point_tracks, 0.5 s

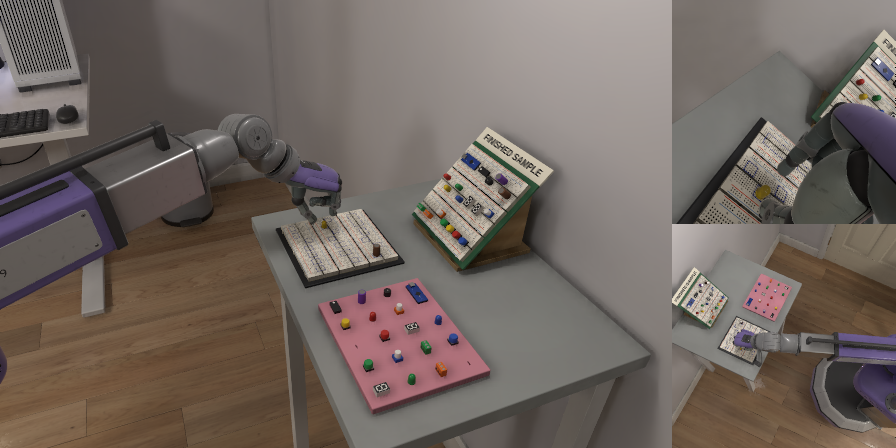R -27 -19 983, 10 80 59, 90 -32 28, 7, tips 15 30 122, 15 71 123, 7 33 77, -8 28 70, -18 30 61. Camera 1379, -1 -83 -56
0: (312.4, 156.2, 0.912)
1: (313.8, 215.2, 0.979)
2: (327.0, 210.6, 0.987)
3: (0.015, 0.030, 0.122)
4: (0.015, 0.071, 0.123)
5: (0.007, 0.033, 0.077)
6: (-0.008, 0.028, 0.070)
7: (-0.018, 0.030, 0.061)

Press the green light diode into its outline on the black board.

0: (330.7, 165.8, 0.827)
1: (328.2, 230.5, 0.893)
2: (345.2, 225.0, 0.902)
3: (0.015, 0.026, 0.122)
5: (0.006, 0.035, 0.085)
6: (-0.009, 0.031, 0.077)
7: (-0.018, 0.033, 0.070)
